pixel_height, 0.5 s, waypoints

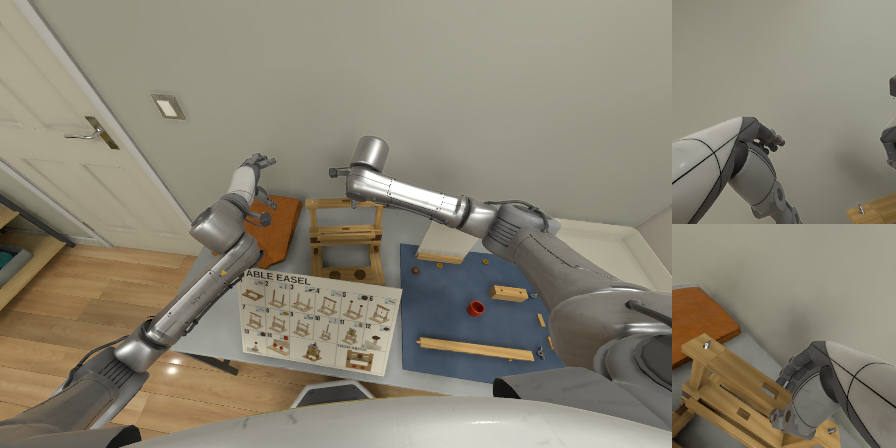R 54 569 547, -1 99 -16, -6 16 99, 29, tips 15 27 134, 26 72 135, 7 72 135, -11 47 60. L -174 463 505, 30 72 63, 14 62 -77, 104, tips 9 10 133, 25 -112 135, 6 -113 135, -11 -113 131. Base. Camera 826, 0 79 62, 100 0 0

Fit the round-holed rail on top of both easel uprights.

R352200253500501500485t499507499i500497499m500497499r500500500 L272183363m500500500 B500500500
